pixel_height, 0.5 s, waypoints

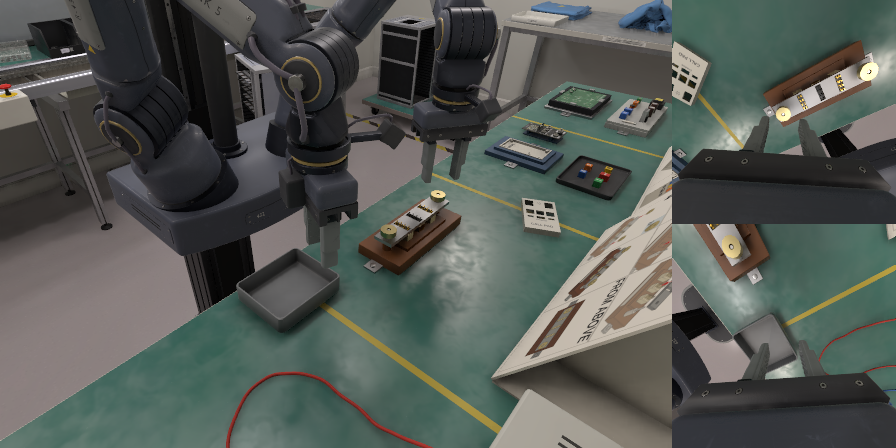R -18 348 432, 0 100 0, 40 0 -92, 42. L 182 361 648, 0 100 0, -97 0 -23, 42. Base. Camera 461, 0 59 81, 100 0 0

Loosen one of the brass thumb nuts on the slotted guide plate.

R319244114 L437192060499505499500 B500500500
